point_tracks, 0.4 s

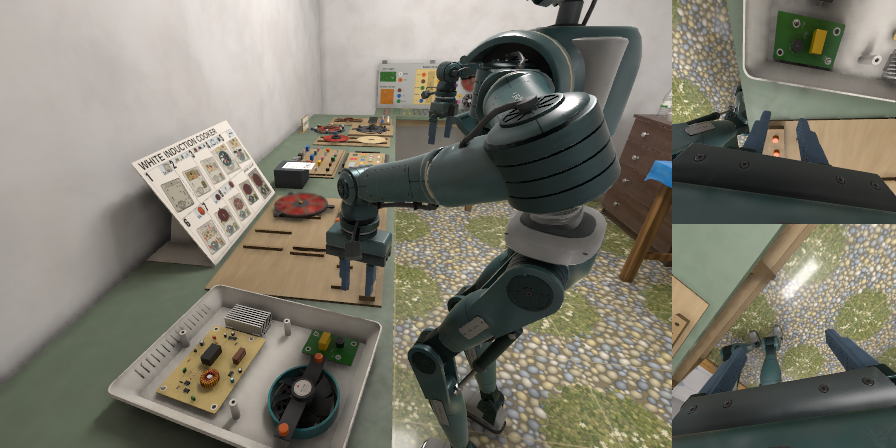R 362 -303 1184, 1 88 47, 66 -36 66, 110. L 41 120 657, 0 88 47, -92 -18 35, 37. Base. Camera 1275, -1 -88 -47
0: (443.6, 100.1, 1.128)
1: (429.9, 139.9, 1.141)
2: (446.8, 132.9, 1.227)
10: (358.0, 231.0, 0.601)
11: (342.5, 281.5, 0.667)
12: (370.3, 288.7, 0.647)
base: (0.000, 0.000, 0.000)

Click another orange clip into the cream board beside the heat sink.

0: (443.6, 100.0, 1.128)
1: (429.9, 139.9, 1.141)
2: (446.8, 132.9, 1.227)
10: (369.6, 221.6, 0.660)
11: (354.4, 268.8, 0.727)
12: (380.1, 275.3, 0.706)
